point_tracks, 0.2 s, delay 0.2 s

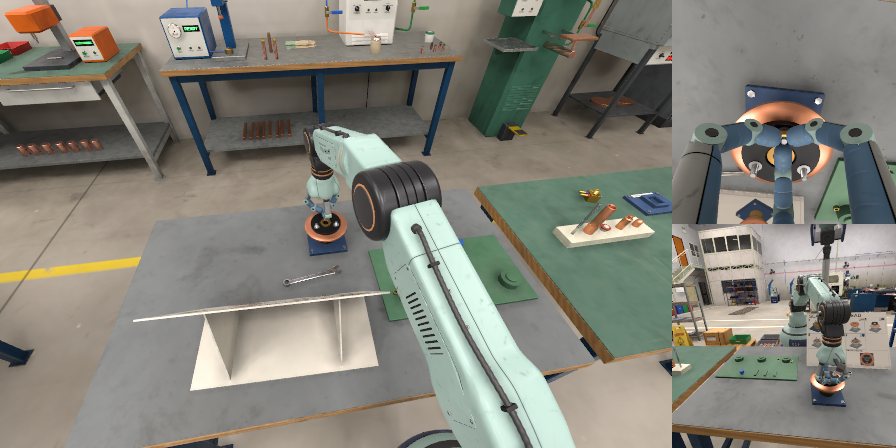R -37 -35 860, 0 68 73, 97 19 -17, 8, tips 0 -12 132, 10 6 132, -11 5 132. Base. Camera 1551, 0 -69 -73
0: (321.9, 181.2, 0.773)
1: (318.9, 211.0, 0.863)
2: (327.4, 212.6, 0.858)
3: (0.000, -0.012, 0.132)
4: (0.010, 0.006, 0.132)
5: (-0.011, 0.005, 0.132)
base: (0.000, 0.000, 0.000)

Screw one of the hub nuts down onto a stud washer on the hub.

0: (322.2, 181.3, 0.774)
1: (321.8, 210.0, 0.867)
2: (325.2, 213.7, 0.856)
3: (0.000, -0.007, 0.128)
4: (0.002, 0.001, 0.125)
5: (-0.002, 0.003, 0.127)
